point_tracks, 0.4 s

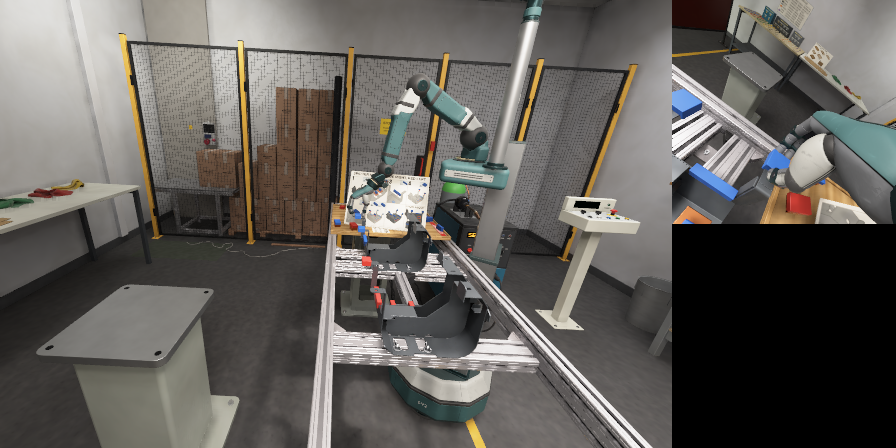R 102 -47 1297, -4 97 24, -100 -5 2, 23, tips 15 28 124, 21 65 125, 4 66 125. Base. Camera 517, 5 -94 -34
0: (358.7, 186.9, 1.269)
1: (361.7, 213.1, 1.297)
2: (352.4, 212.6, 1.298)
3: (0.015, 0.028, 0.124)
4: (0.021, 0.065, 0.125)
5: (0.004, 0.066, 0.125)
base: (0.000, 0.000, 0.000)

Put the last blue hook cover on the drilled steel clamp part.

0: (358.7, 188.1, 1.271)
1: (360.1, 214.1, 1.299)
2: (354.0, 213.8, 1.300)
3: (0.016, 0.047, 0.119)
4: (0.020, 0.053, 0.121)
5: (0.005, 0.060, 0.123)
base: (0.000, 0.000, -0.001)
